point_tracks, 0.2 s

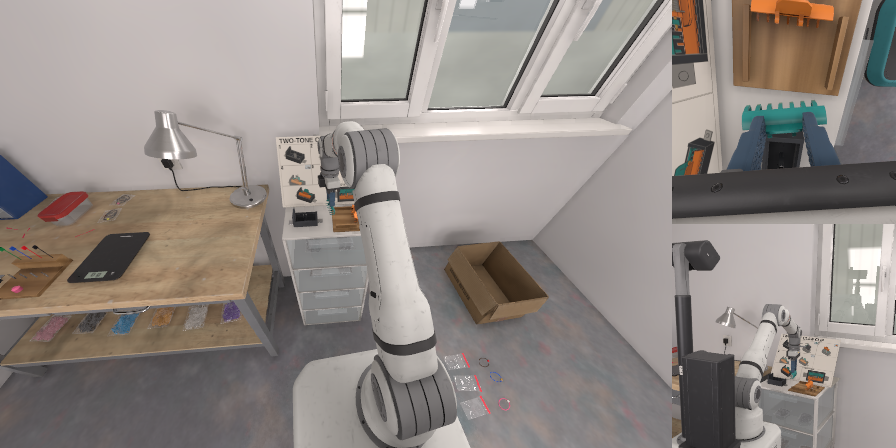R -21 -96 900, 0 72 70, 26 67 -69, 35. Camera 1551, 0 -71 -70
0: (329.2, 173.0, 0.817)
1: (328.1, 195.1, 0.919)
2: (331.4, 203.2, 0.881)

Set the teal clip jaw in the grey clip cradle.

0: (324.7, 172.7, 0.815)
1: (322.3, 195.5, 0.914)
2: (328.8, 202.4, 0.882)
